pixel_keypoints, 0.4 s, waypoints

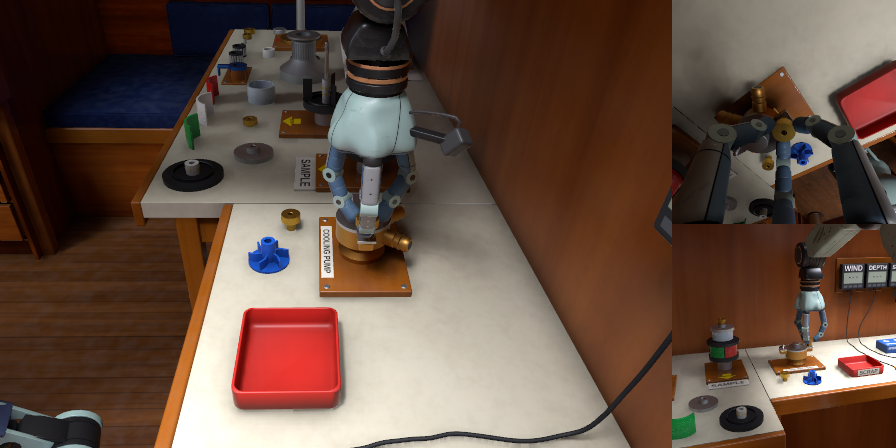R 35 -10 578, -3 83 56, -89 24 -39, 22, tips 0 -21 146, 17 10 147, -16 8 147. Camera 410, 2 -83 -56

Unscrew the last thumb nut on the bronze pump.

R538337500532477503528494497t500512495i485490492m515494492
